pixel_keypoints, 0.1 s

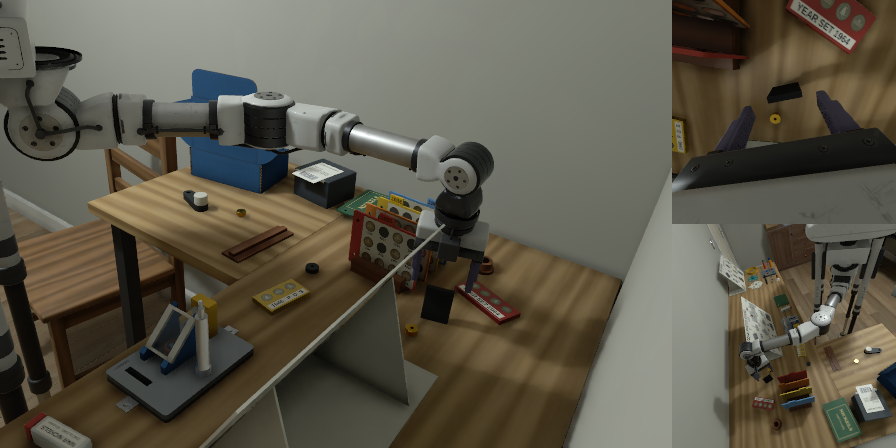R 185 95 927, -4 79 61, 95 21 -21, 82. Base. Camera 606, 9 -88 -48

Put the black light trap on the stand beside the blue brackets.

R614512514580582510626600515 B500500500
